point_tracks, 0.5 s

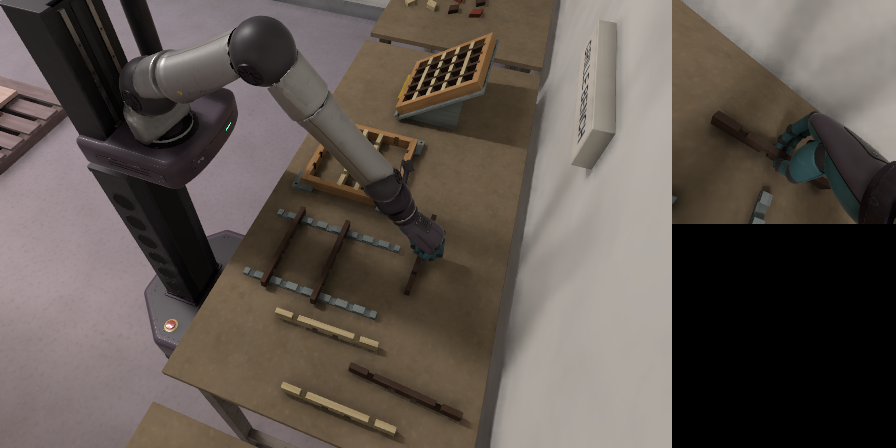R 203 64 1040, 0 59 81, 92 31 -23, 7, tips 15 34 124, 24 56 125, 6 56 125, -10 40 63, -21 38 55. Base. Camera 1697, 0 -60 -80
0: (430.6, 219.5, 0.943)
1: (415.9, 248.2, 1.043)
2: (427.2, 252.0, 1.037)
3: (0.015, 0.034, 0.124)
4: (0.024, 0.056, 0.125)
5: (0.006, 0.056, 0.125)
6: (-0.010, 0.040, 0.063)
7: (-0.021, 0.038, 0.055)
base: (0.000, 0.000, 0.000)

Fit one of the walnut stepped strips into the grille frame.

0: (417.2, 177.5, 0.940)
1: (405.8, 211.6, 1.038)
2: (414.4, 211.9, 1.037)
3: (0.017, 0.047, 0.120)
4: (0.023, 0.050, 0.123)
5: (0.006, 0.050, 0.122)
7: (-0.020, 0.038, 0.055)
